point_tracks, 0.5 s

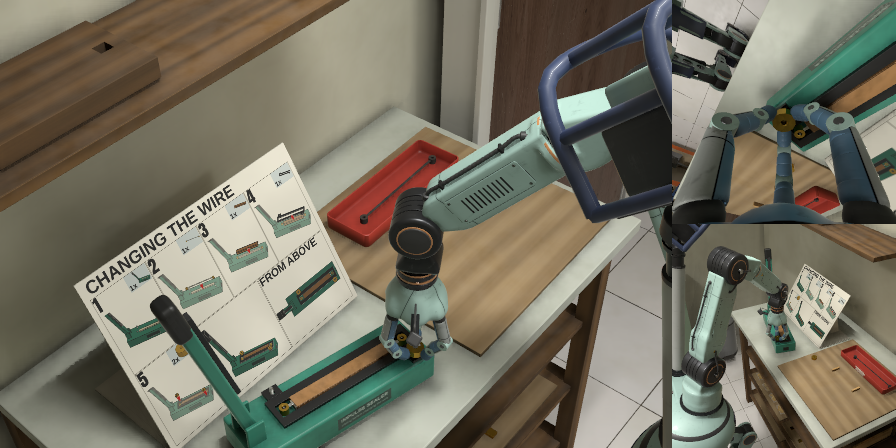R 121 187 1475, 4 75 66, -81 -36 46, 21, tips 0 -18 146, 16 8 146, -16 10 146. Base. Camera 1214, -4 -74 -67
0: (415.6, 290.3, 1.395)
1: (425.7, 351.3, 1.465)
2: (403.0, 340.2, 1.484)
3: (0.000, -0.018, 0.146)
4: (0.016, 0.008, 0.146)
5: (-0.016, 0.010, 0.146)
base: (0.000, 0.000, 0.000)

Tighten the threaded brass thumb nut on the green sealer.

0: (416.9, 289.9, 1.396)
1: (413.7, 351.5, 1.466)
2: (415.2, 338.8, 1.485)
3: (0.000, -0.006, 0.141)
4: (-0.001, 0.003, 0.137)
5: (-0.002, -0.002, 0.137)
